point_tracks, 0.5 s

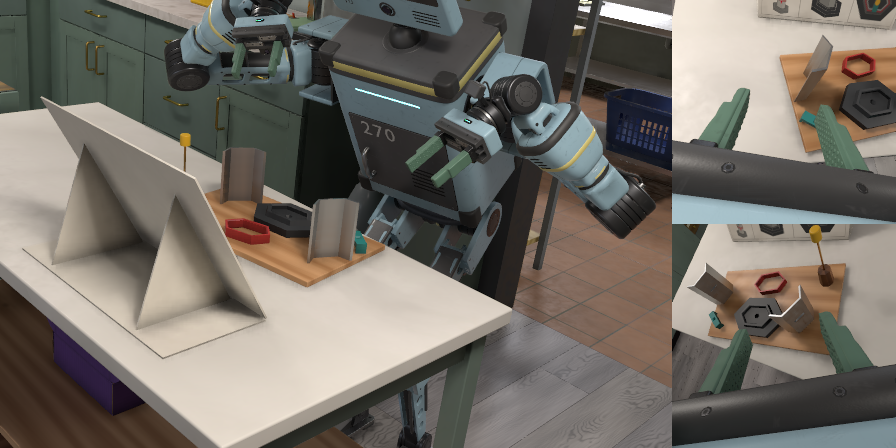R -160 -301 1666, -14 87 -47, -96 0 28, 65. L 151 -89 1422, -75 63 -17, -51 -40 76, 63. Camera 640, 11 -91 -39
0: (264.1, 22.7, 1.723)
1: (273.5, 67.9, 1.654)
2: (233.0, 70.2, 1.678)
10: (477.2, 126.0, 1.443)
11: (410.9, 161.6, 1.454)
12: (440.2, 178.9, 1.391)

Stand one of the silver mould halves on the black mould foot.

0: (271.8, 36.1, 1.680)
1: (264.6, 88.5, 1.623)
2: (234.3, 87.1, 1.668)
10: (421.1, 116.6, 1.413)
11: (366.3, 166.0, 1.442)
12: (383.6, 178.8, 1.392)
